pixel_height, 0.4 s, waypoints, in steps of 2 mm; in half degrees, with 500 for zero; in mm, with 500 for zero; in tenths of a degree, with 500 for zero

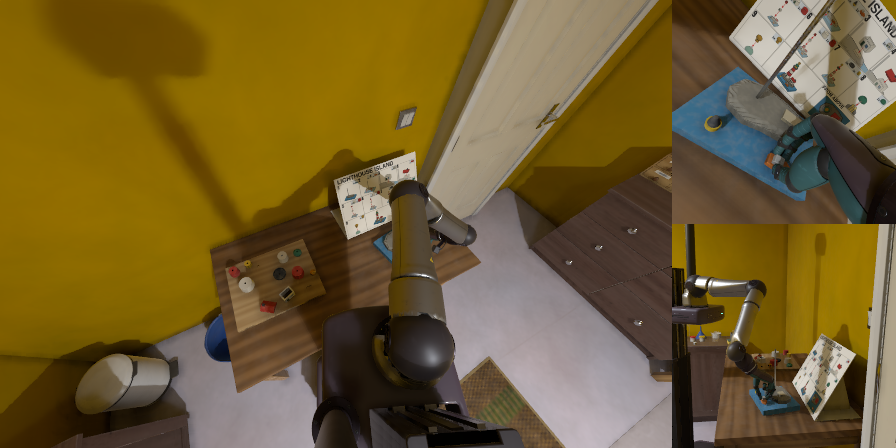R 378 902 512, 0 100 2, -60 -2 80, 9, tips 15 33 124, 24 58 125, 6 57 125, -10 42 56, -22 42 51. Base. Camera 1752, 0 83 56, 100 0 0

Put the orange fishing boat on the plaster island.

R419241425500500500519t500492500i500511500m500513500r500497503l501497503 B500500500
